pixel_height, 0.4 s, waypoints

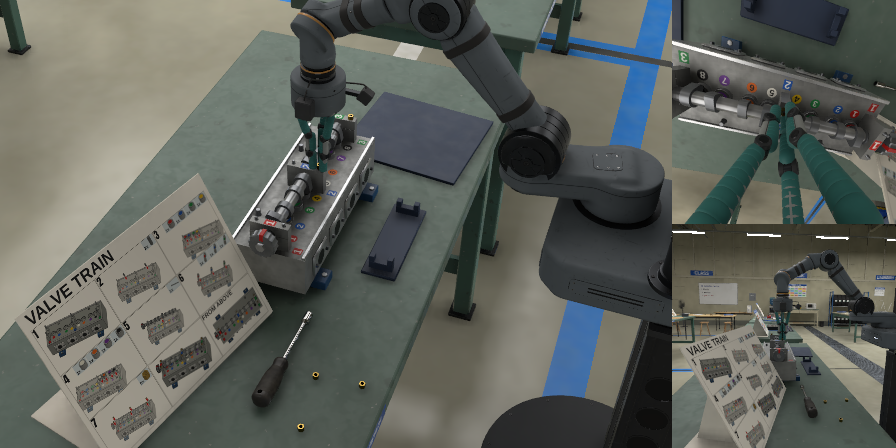R -25 1145 1488, 1 100 0, 61 0 -80, 8. Base. Camera 1320, 0 66 75, 100 -1 0

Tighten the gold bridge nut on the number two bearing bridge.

R318161175501606500492
